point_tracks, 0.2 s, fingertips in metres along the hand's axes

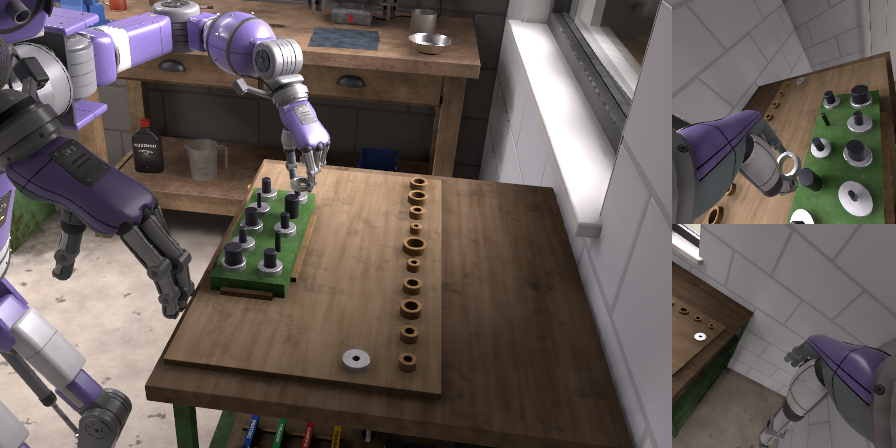R -193 49 611, -4 86 51, 97 15 -17, 96, tips 15 -12 123, 21 106 124, 4 106 125, -13 107 122. L -63 -81 1239, -5 86 52, -61 -44 67, 22, tips 15 -21 124, 14 -70 125, 6 -46 62, -11 -43 56. Base. Camera 690, 4 -86 -51
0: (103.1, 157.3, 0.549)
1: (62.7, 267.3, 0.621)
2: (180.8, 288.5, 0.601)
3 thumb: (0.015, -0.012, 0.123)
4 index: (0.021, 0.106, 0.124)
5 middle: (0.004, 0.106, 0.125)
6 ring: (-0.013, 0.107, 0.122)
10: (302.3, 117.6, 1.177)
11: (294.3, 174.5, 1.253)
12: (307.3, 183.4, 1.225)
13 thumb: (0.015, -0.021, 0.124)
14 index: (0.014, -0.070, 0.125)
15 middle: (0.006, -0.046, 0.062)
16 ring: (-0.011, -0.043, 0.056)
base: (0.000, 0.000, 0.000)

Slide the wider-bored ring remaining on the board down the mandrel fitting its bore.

0: (103.1, 157.4, 0.549)
1: (62.7, 267.4, 0.621)
2: (180.8, 288.6, 0.601)
10: (300.3, 118.9, 1.180)
11: (294.8, 177.2, 1.250)
12: (303.0, 182.8, 1.233)
13 thumb: (0.016, -0.039, 0.120)
14 index: (0.017, -0.053, 0.121)
15 middle: (0.007, -0.046, 0.062)
